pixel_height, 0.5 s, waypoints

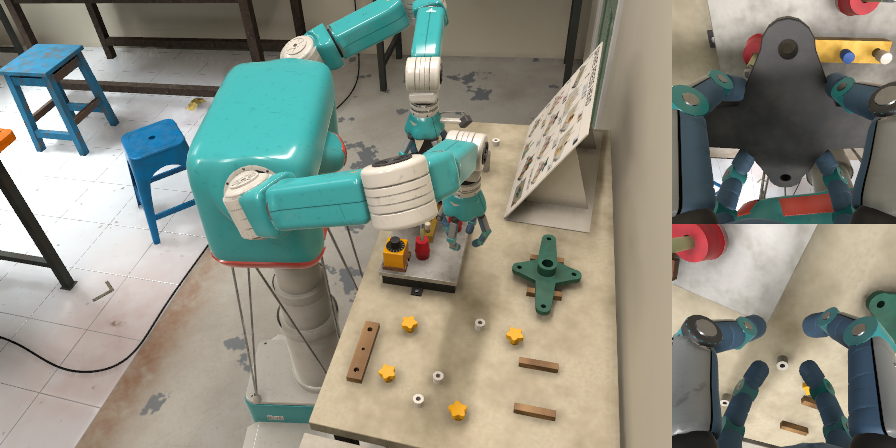R 154 844 886, 0 100 0, 81 0 -59, 39, tips 0 -26 123, 27 0 123, 0 26 123, -26 0 122. L 104 802 1109, -1 100 1, 48 1 -88, 72, tips 0 44 123, 40 0 123, 0 -42 123, -45 0 123. Base. Camera 983, -8 66 75, 99 13 0

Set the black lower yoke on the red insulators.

R450298108499464500501t500501500i500500500m500500500r500500500 L419176175500500500485t500466487i451498473m500550473r552498473 B500500500
